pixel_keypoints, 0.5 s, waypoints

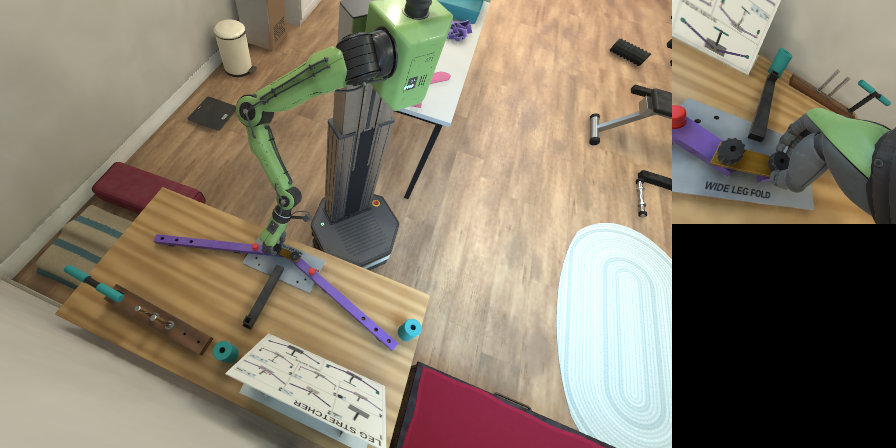R -219 85 1163, -5 48 88, -64 66 -40, 27, tips 16 24 124, 24 67 126, 5 65 126, -11 43 56. Base. Camera 1139, 5 -48 -88

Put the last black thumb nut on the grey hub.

R436510499446524501435541497t499497499i500507500m500507499r500498504 B500500500
